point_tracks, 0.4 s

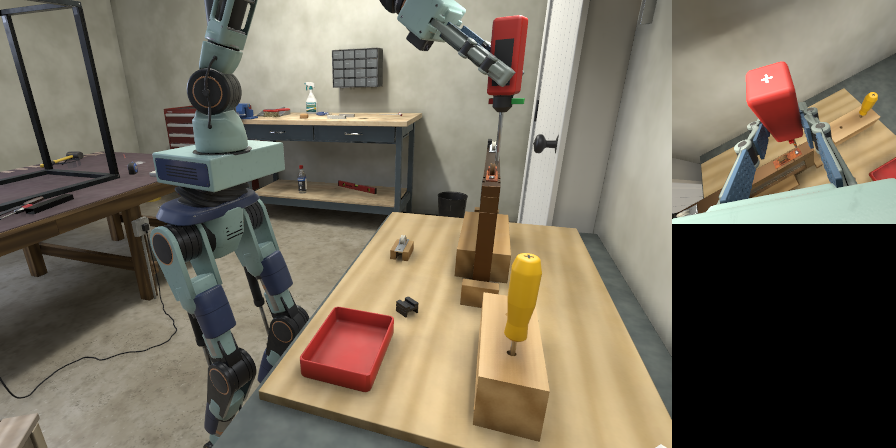R 256 -234 613, 65 71 -27, -61 28 -74, 41. Camera 398, -3 -94 -35
0: (445.2, 24.9, 0.645)
1: (507.8, 70.1, 0.636)
2: (495.9, 70.0, 0.590)

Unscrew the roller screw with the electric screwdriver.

0: (444.7, 28.0, 0.647)
1: (506.2, 73.3, 0.634)
2: (496.3, 73.4, 0.596)
